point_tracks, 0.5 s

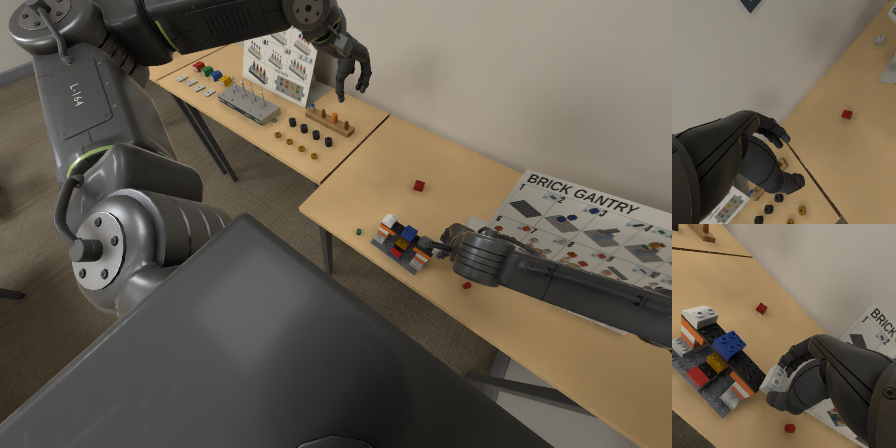R 258 58 541, -3 48 88, 52 -74 42, 26, tips 13 18 104, 20 57 105, 5 57 105, -8 35 47, -18 35 43. L 34 -289 488, 0 48 88, -74 59 -32, 44, tips 13 -11 105, 20 -67 105, 5 -68 105, -8 -33 55, -18 -33 50. Base. Camera 1423, 0 -48 -88
0: (469.4, 223.3, 0.436)
1: (438.8, 254.6, 0.532)
2: (444.9, 239.5, 0.551)
3: (0.013, 0.018, 0.104)
4: (0.020, 0.057, 0.105)
5: (0.005, 0.057, 0.105)
6: (-0.008, 0.035, 0.047)
7: (-0.018, 0.035, 0.043)
10: (354.8, 20.3, 0.382)
11: (339.7, 96.5, 0.477)
12: (360.7, 84.6, 0.498)
13: (0.013, -0.011, 0.105)
14: (0.020, -0.067, 0.105)
15: (0.005, -0.068, 0.105)
16: (-0.008, -0.033, 0.055)
17: (-0.018, -0.033, 0.050)
base: (0.000, 0.000, 0.000)

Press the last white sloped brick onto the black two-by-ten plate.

0: (452.2, 221.4, 0.461)
1: (426.8, 248.3, 0.561)
2: (433.0, 239.4, 0.572)
3: (0.015, 0.039, 0.099)
4: (0.019, 0.046, 0.102)
5: (0.005, 0.047, 0.101)
6: (-0.008, 0.035, 0.048)
10: (354.5, 20.4, 0.382)
11: (339.5, 96.6, 0.477)
12: (360.6, 84.7, 0.498)
16: (-0.008, -0.034, 0.055)
17: (-0.017, -0.033, 0.049)
